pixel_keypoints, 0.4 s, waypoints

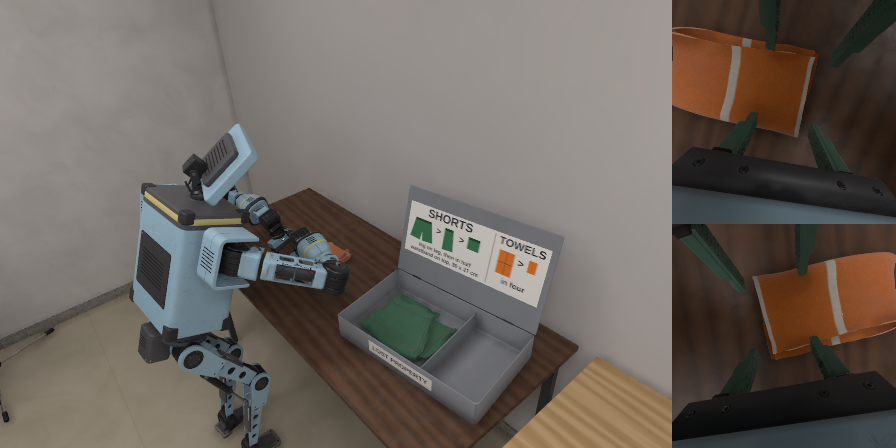R -131 182 1973, 3 62 78, 71 -56 42, 70. L -195 149 2045, 41 82 40, -71 56 -42, 70. Base. Camera 1267, -9 -84 -53

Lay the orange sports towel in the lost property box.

R466551516461584515476565515 L444529514448571513463553513 B500500500
